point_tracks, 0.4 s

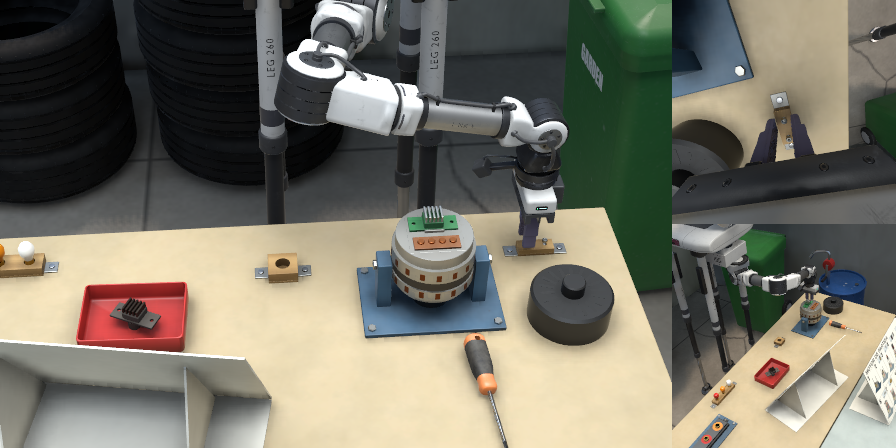R 315 17 1802, 1 74 67, -7 -67 74, 20. Base. Camera 1261, 0 -74 -67
0: (534.3, 177.3, 1.722)
1: (528.6, 241.7, 1.787)
2: (523.8, 225.3, 1.817)
base: (0.000, 0.000, 0.000)

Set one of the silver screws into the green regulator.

0: (533.2, 181.3, 1.727)
1: (526.7, 241.1, 1.800)
2: (524.3, 232.9, 1.815)
